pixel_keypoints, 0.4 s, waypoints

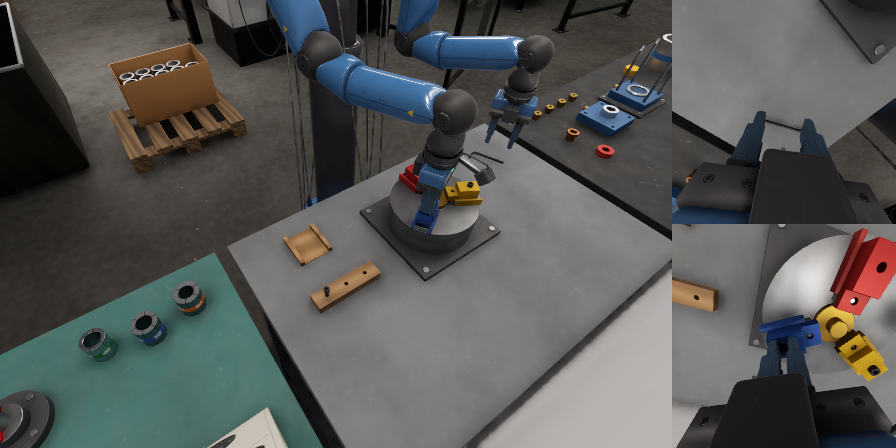R 199 -42 785, 1 65 76, 50 -67 56, 12. L 431 -222 965, 1 65 76, -89 -34 30, 46. Base. Camera 715, -1 -65 -76

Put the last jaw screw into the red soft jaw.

R603405500588480494596460505 L677311500649368500675378500 B500500500
